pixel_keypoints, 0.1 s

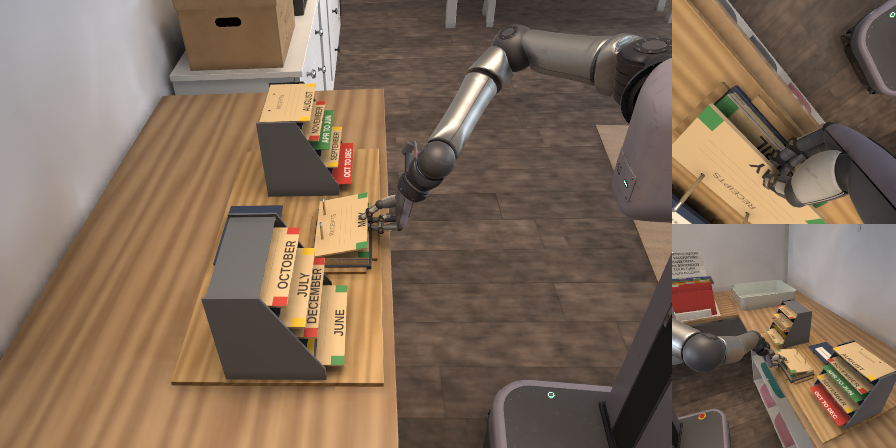R 62 -8 1162, -93 26 26, 36 77 53, 0, tips 13 32 104, 21 43 105, 6 44 104, -8 32 49. Base. Camera 1561, -6 -77 -64

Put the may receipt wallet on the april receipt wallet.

R591469497533484496537499499t500499500i500502500m500502500r500500500 B500500500
